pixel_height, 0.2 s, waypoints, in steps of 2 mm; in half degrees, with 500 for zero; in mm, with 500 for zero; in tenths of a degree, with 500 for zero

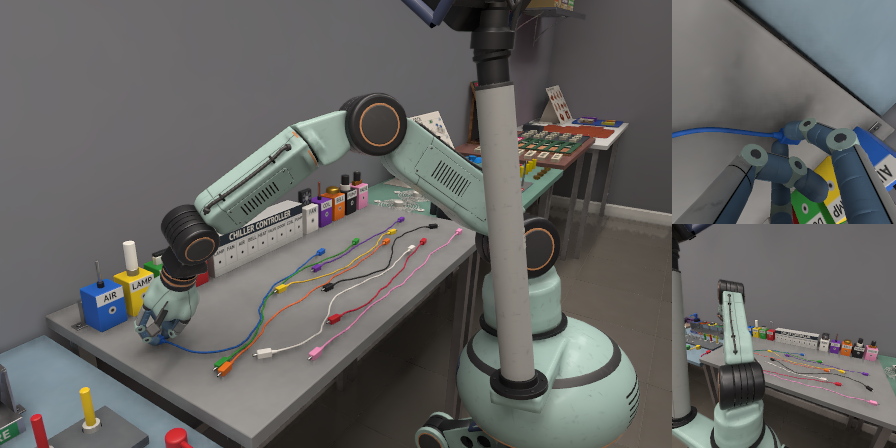R -322 515 795, -36 91 22, -76 -42 49, 19, tips 0 28 100, 12 2 144, -12 2 143. Base. Camera 1354, 0 34 94, 100 -1 0

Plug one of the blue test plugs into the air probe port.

R152321435500500500496t500500500i479499489m521499489 B500500500
